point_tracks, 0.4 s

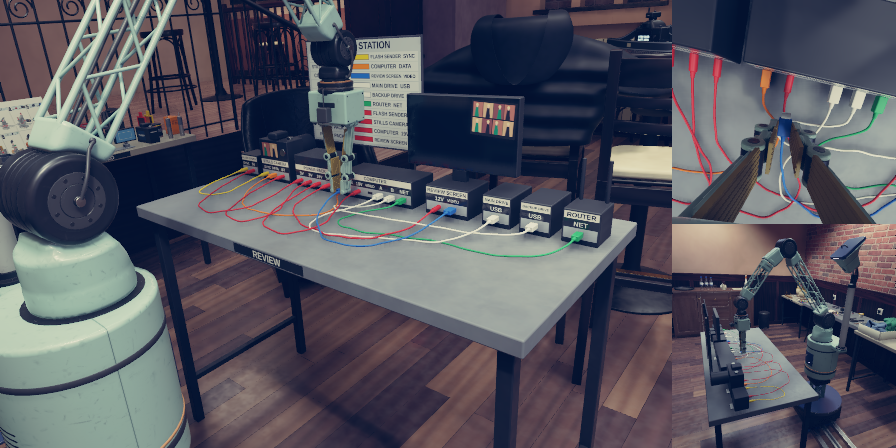R 11 -106 1389, 5 94 35, 78 18 -59, 19. Base. Camera 466, -8 -93 -36
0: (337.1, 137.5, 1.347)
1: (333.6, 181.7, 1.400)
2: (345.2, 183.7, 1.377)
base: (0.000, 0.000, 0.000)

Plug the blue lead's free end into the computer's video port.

0: (356.3, 143.5, 1.365)
1: (356.3, 187.3, 1.414)
2: (362.0, 188.4, 1.401)
base: (0.000, 0.000, 0.001)
